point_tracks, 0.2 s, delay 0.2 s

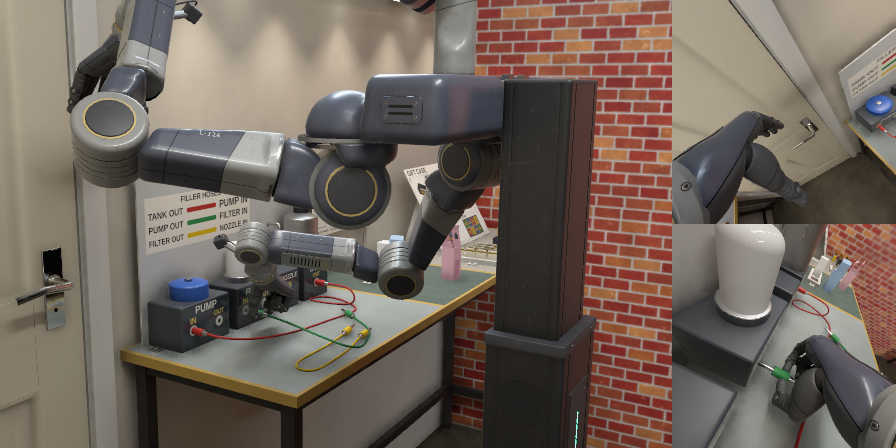R -163 210 1654, -22 93 30, 53 -15 84, 3, tips 19 33 106, 19 58 108, 6 45 64, -10 43 56, -22 41 51. L -348 -165 1196, 0 98 18, 84 10 -54, 96, tips 15 12 123, 21 -106 124, 4 -106 125, -13 -107 122, -28 -104 102. Base. Camera 534, 1 -98 -18
0: (271.7, 268.5, 1.618)
1: (257.8, 319.3, 1.644)
2: (264.2, 316.6, 1.664)
3: (0.019, 0.033, 0.106)
4: (0.019, 0.058, 0.108)
5: (0.006, 0.045, 0.064)
6: (-0.010, 0.043, 0.056)
7: (-0.022, 0.041, 0.051)
10: (113.1, 42.3, 1.175)
11: (142.2, 120.5, 1.165)
12: (92.6, 118.4, 1.227)
13: (0.015, 0.012, 0.123)
14: (0.021, -0.106, 0.124)
15: (0.004, -0.106, 0.125)
16: (-0.013, -0.107, 0.122)
17: (-0.028, -0.104, 0.102)
base: (0.000, 0.000, 0.000)

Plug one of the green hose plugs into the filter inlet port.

0: (270.9, 268.2, 1.619)
1: (257.4, 318.8, 1.647)
2: (263.0, 316.5, 1.664)
3: (0.019, 0.043, 0.101)
4: (0.021, 0.046, 0.101)
6: (-0.010, 0.043, 0.057)
7: (-0.021, 0.041, 0.052)
10: (113.1, 42.3, 1.175)
11: (142.2, 120.6, 1.165)
12: (92.6, 118.5, 1.228)
